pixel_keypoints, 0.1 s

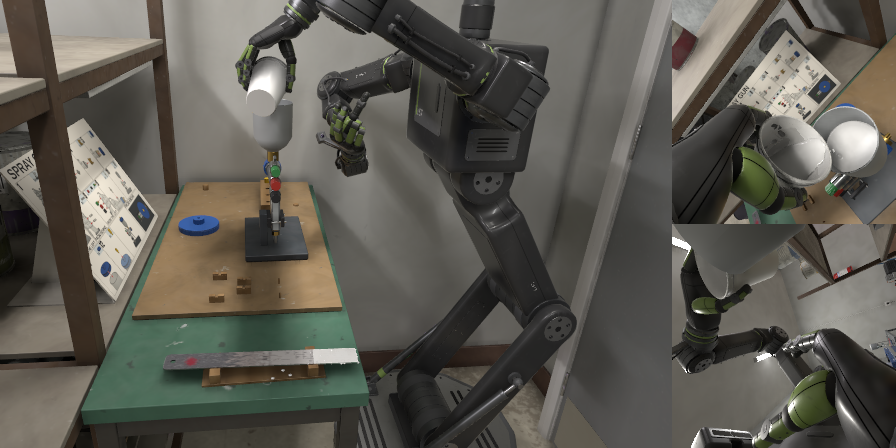R 39 -264 1082, 29 -73 -61, -49 43 -75, 96, tips 15 -12 123, 23 105 124, 6 107 125, -10 40 66, -21 39 59. L -137 -288 1023, -4 95 32, 100 7 -6, 67, tips 15 -9 124, 20 -92 126, 4 -91 125, -12 -90 122, -27 -86 109. Base. Camera 534, 4 -92 -40

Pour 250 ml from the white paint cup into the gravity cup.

R501386500528310500504329500t500500500i500499500m499501500r500500500l499500500 L434198505451291500417290499t502466493i500515501m500514499r500503500 B500500500
